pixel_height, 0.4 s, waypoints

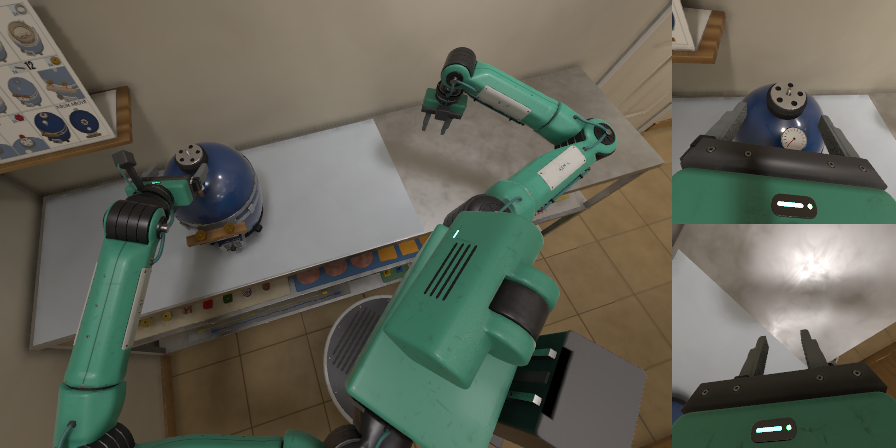R 291 749 659, -1 100 0, 96 1 -27, 46. L -357 587 398, -7 51 86, 100 2 7, 101. Base. Camera 940, -1 91 41, 100 1 0

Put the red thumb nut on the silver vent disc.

R464116147500540500501 L178170353500500500500 B500500500
